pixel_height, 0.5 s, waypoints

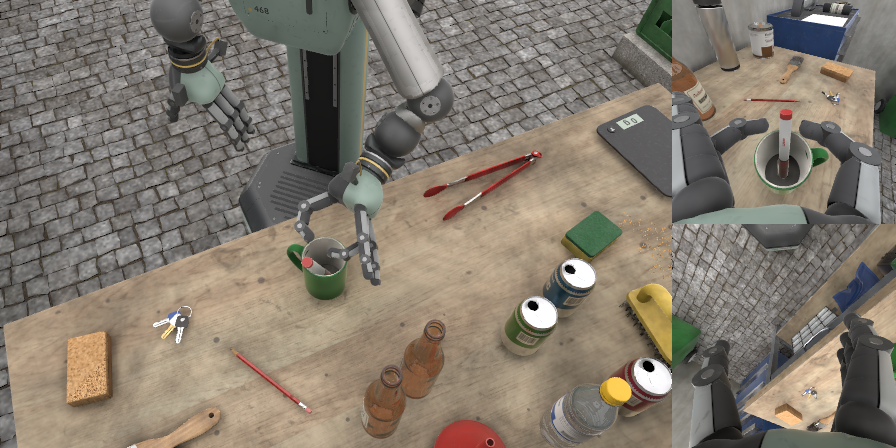R -238 725 702, 0 100 0, 94 0 -35, 126, tips 0 -75 145, 23 74 147, 0 74 147, -23 74 147. L -29 735 440, -56 34 -75, -79 5 61, 32, tips 0 26 129, 23 -100 131, 0 -24 130, -23 -102 129. Camera 880, 0 83 55, 100 0 0

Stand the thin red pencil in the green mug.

R207124155 L312234202498548452499t500500500i500498498m500500500r500500500
